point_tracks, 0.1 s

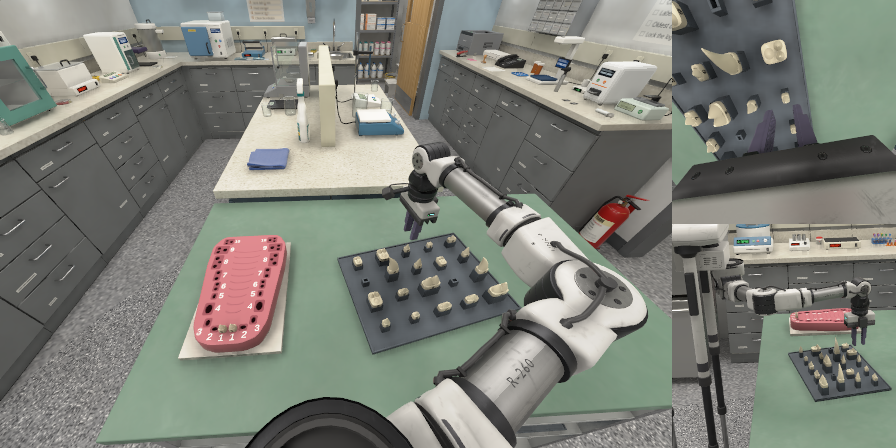R 211 21 716, 0 75 67, -27 -64 72, 26. Base. Head -3 42. Camera 608, 0 -74 -67
0: (419.5, 195.4, 0.636)
1: (414.0, 235.9, 0.700)
2: (406.3, 225.1, 0.733)
base: (0.000, 0.000, 0.000)
head: (-0.061, 0.733)

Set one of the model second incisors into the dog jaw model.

0: (418.9, 200.8, 0.653)
1: (413.9, 239.7, 0.717)
2: (406.3, 229.0, 0.750)
head: (-0.060, 0.733)
